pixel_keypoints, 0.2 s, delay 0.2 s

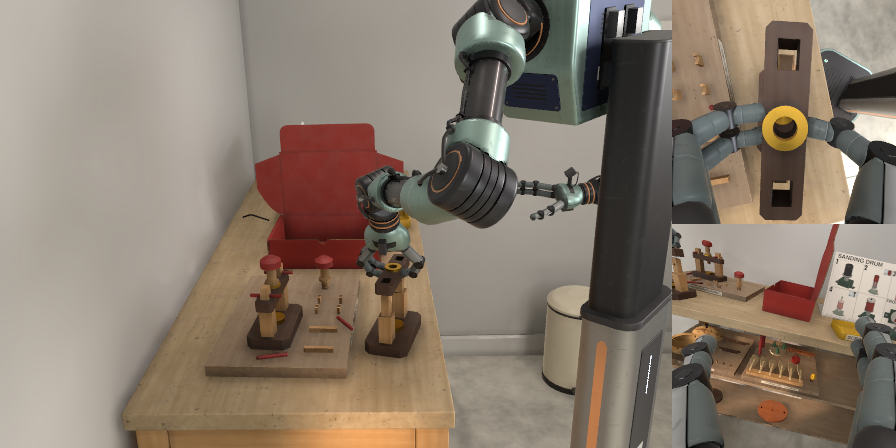R 515 -61 1788, -99 13 -2, -10 -55 83, 126, tips 0 -75 146, 12 74 147, -12 74 147. L 119 106 1373, 17 73 66, 95 7 -32, 30, tips 0 25 129, 12 -23 130, -12 -23 130. Base. Camera 727, -5 -94 -35

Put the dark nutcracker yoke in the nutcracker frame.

R731456500i500500500m500500500 L549526506565588507548586503t500488495i500510496m500509497 B500500500
